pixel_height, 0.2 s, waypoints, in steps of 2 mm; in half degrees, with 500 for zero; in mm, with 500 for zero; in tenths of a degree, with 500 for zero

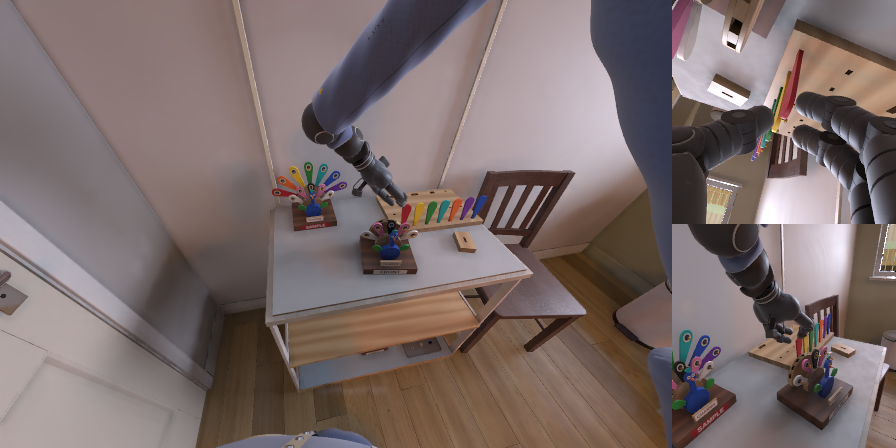R 195 416 592, 63 77 13, -40 18 90, 16, tips 0 -20 176, 15 19 178, -15 18 178. Base. Camera 1335, 0 66 75, 100 0 0

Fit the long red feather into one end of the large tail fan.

R398201454524524497500t500501500i500500500m500500500 B500500500
